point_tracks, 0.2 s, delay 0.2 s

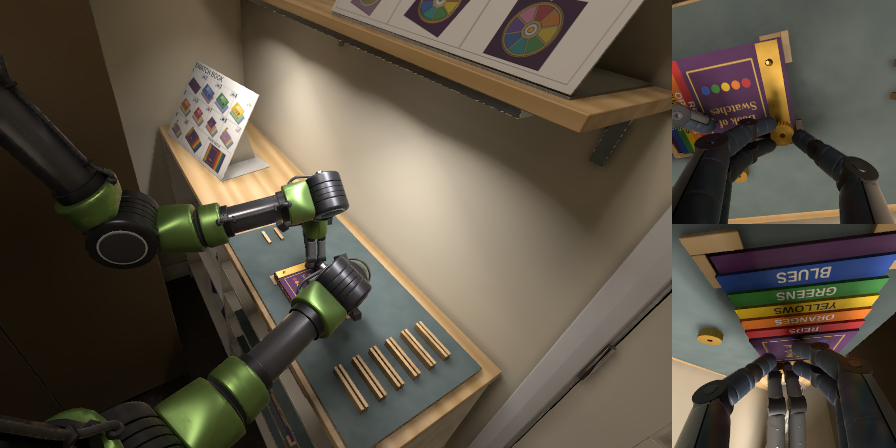R -30 127 799, -44 20 88, -84 25 -48, 16, tips 0 -16 145, 12 16 147, -12 16 147. L -60 83 858, -10 80 59, -29 -59 75, 15, tips 0 17 144, 12 -16 146, -12 -15 145. Camera 1527, 11 -79 -61
0: (346.7, 276.0, 0.694)
1: (328.5, 277.0, 0.808)
2: (314.9, 282.1, 0.791)
3: (0.000, -0.016, 0.145)
4: (0.012, 0.016, 0.147)
5: (-0.012, 0.016, 0.147)
10: (313.0, 216.9, 0.787)
11: (308.4, 252.4, 0.872)
12: (311.8, 262.1, 0.845)
13: (0.000, 0.017, 0.144)
14: (0.012, -0.016, 0.146)
15: (-0.012, -0.015, 0.145)

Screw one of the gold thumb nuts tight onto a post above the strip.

0: (345.8, 277.4, 0.696)
1: (328.1, 278.2, 0.810)
2: (313.9, 283.6, 0.792)
3: (0.000, -0.017, 0.145)
4: (0.012, 0.020, 0.148)
10: (314.1, 217.2, 0.786)
11: (313.1, 255.3, 0.864)
12: (307.1, 259.2, 0.851)
13: (0.000, 0.010, 0.141)
14: (0.012, -0.010, 0.144)
15: (-0.012, -0.009, 0.144)
